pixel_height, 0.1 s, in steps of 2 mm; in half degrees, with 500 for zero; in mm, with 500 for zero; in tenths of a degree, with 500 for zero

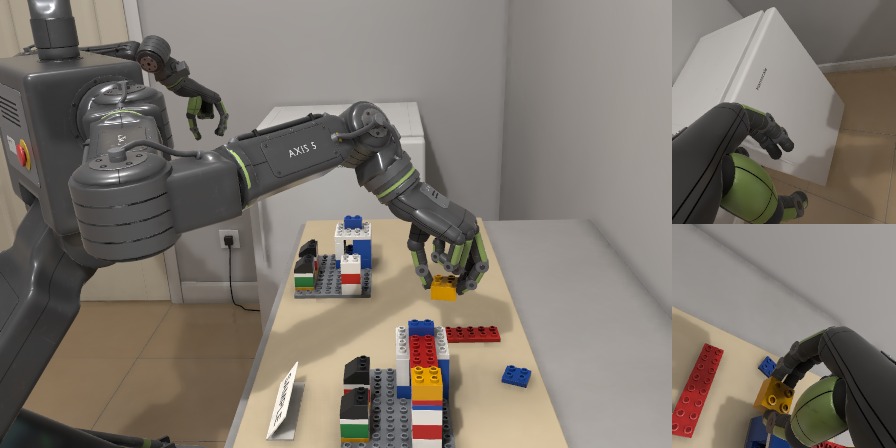R 125 375 739, 1 100 0, 97 -1 -26, 26, tips 15 24 124, 24 65 125, 7 65 125, -10 42 56, -22 42 51. L -325 340 1514, 0 100 1, -78 0 -63, 42, tips 15 -18 124, 23 -75 125, 6 -75 125, -10 -40 66, -22 -39 59. Base. Camera 1312, -2 36 93, 100 5 0

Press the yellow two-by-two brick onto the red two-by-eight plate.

R427278458501481501485t502525492i498487496m499489495r500500500l500500500 L208131486500500500501t500500500i500500500m500500500l500500500 B500500500
